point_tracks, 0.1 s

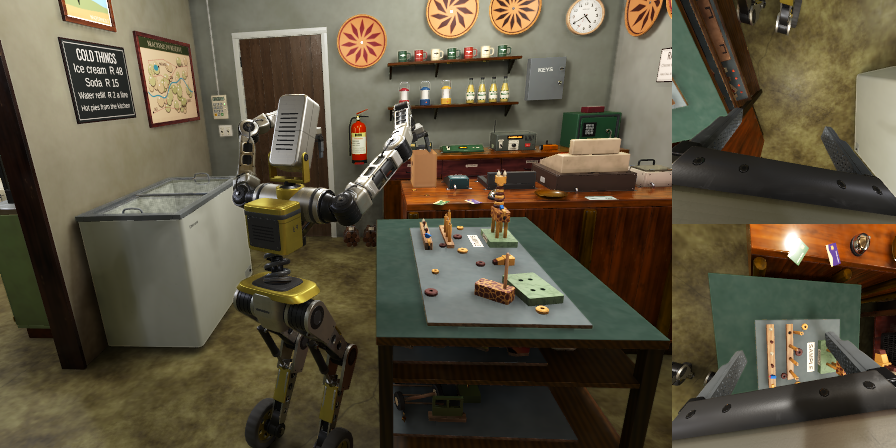R 345 -301 1805, 35 78 52, 92 -40 -3, 110. L -118 -315 1901, 5 95 30, -86 -12 50, 110. Base. Camera 635, -5 -95 -30
0: (407.4, 128.6, 1.743)
1: (400.9, 159.5, 1.806)
2: (428.6, 147.5, 1.803)
10: (307.3, 126.9, 1.865)
11: (297.5, 153.4, 1.934)
12: (321.0, 154.4, 1.868)
base: (0.000, 0.000, 0.000)

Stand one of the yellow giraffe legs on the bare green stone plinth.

0: (414.0, 133.5, 1.754)
1: (407.9, 162.1, 1.836)
2: (437.2, 153.1, 1.792)
10: (307.3, 126.9, 1.865)
11: (297.5, 153.3, 1.934)
12: (321.0, 154.3, 1.868)
